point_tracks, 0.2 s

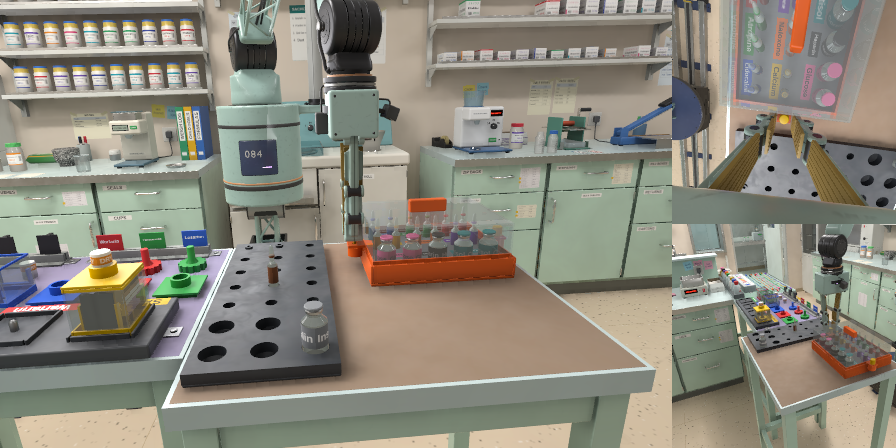R 30 2 783, 3 96 29, 8 29 -95, 30. Base. Camera 306, -3 -96 -29
0: (350.2, 159.8, 0.749)
1: (349.8, 220.3, 0.807)
2: (352.9, 228.0, 0.760)
base: (0.000, 0.000, 0.000)

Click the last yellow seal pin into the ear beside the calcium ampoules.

0: (350.3, 161.9, 0.750)
1: (350.0, 222.3, 0.808)
2: (353.1, 230.0, 0.760)
